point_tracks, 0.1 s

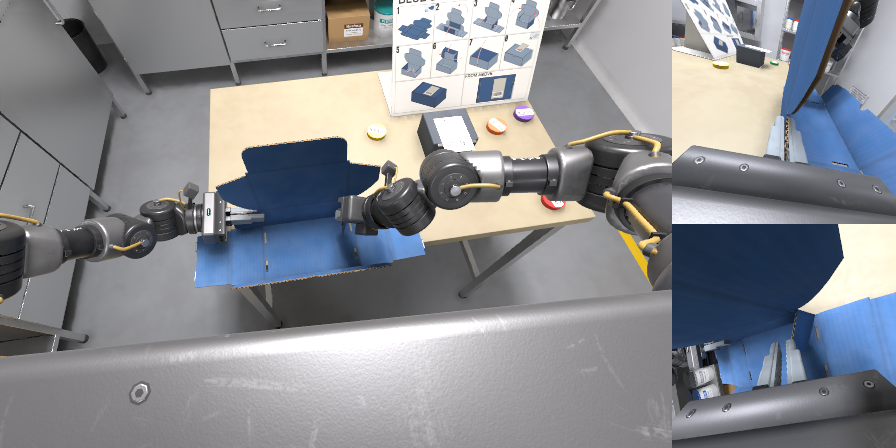R 17 -19 728, -47 4 88, 88 10 47, 9. L -178 -20 766, 97 -5 22, 15 88 -46, 3. Base. Head -6 63. Camera 1579, 0 -45 -89
0: (374.1, 210.2, 0.622)
1: (336.9, 213.7, 0.721)
2: (348.2, 215.2, 0.734)
10: (203.1, 216.9, 0.739)
11: (258.4, 218.5, 0.760)
12: (258.0, 210.1, 0.771)
base: (0.000, 0.000, 0.000)
head: (-0.098, 1.101)

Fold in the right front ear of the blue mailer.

0: (394.0, 211.3, 0.594)
1: (341.4, 217.2, 0.677)
2: (366.9, 230.7, 0.707)
10: (203.1, 217.0, 0.740)
11: (258.3, 218.1, 0.762)
12: (257.9, 210.6, 0.771)
